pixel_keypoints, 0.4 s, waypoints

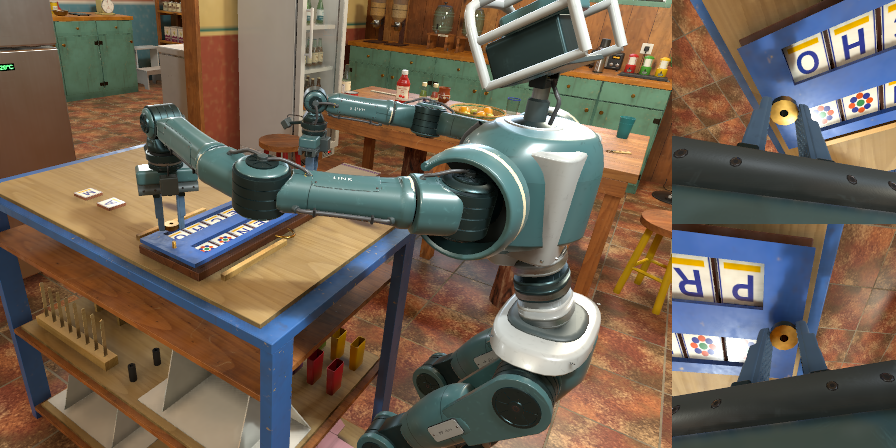R -69 -135 1371, -7 89 44, 24 -41 88, 27. L -334 -2 1004, -6 90 43, 92 -11 37, 27. Base. Camera 557, 7 -90 -43

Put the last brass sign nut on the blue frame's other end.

R477363500473430503477423497 L331415498346497497326501500 B500500500
